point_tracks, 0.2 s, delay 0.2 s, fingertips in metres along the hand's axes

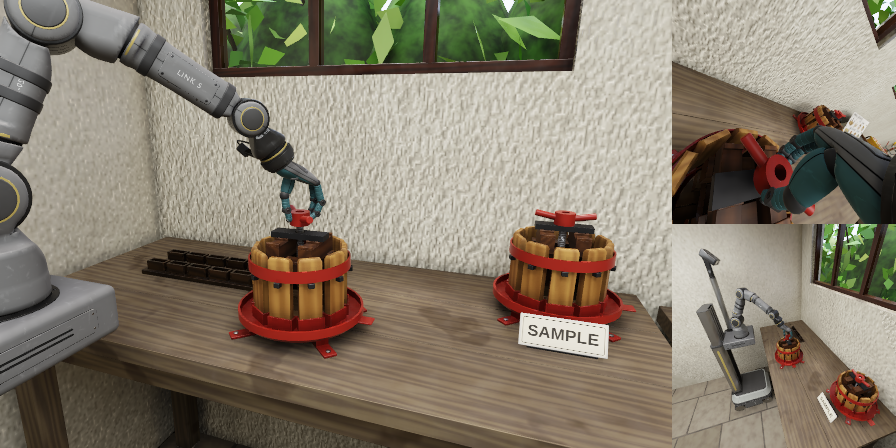R -67 -17 890, -2 96 27, 90 -10 42, 30, tips 12 14 104, 20 57 105, 6 56 105. Base. Camera 444, 0 -97 -26
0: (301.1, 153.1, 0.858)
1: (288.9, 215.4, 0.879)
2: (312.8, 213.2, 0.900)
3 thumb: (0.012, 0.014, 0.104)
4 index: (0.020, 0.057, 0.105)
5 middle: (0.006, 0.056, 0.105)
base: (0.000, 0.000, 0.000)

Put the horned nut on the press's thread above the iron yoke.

0: (299.2, 152.9, 0.858)
1: (291.3, 213.7, 0.892)
2: (309.0, 214.5, 0.886)
3 thumb: (0.016, 0.037, 0.098)
4 index: (0.018, 0.044, 0.101)
5 middle: (0.005, 0.044, 0.101)
